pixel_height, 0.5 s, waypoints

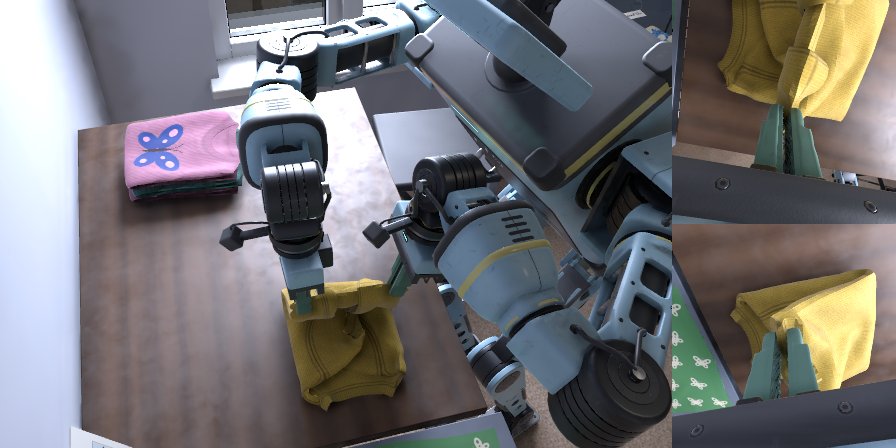R -45 840 574, 3 100 -9, -24 10 97, 8. L 92 841 603, -25 97 -7, -24 1 97, 4. Base. Camera 985, 0 76 65, 100 0 0

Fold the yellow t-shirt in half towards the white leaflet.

R309346092492500498499 L403329092500500500496
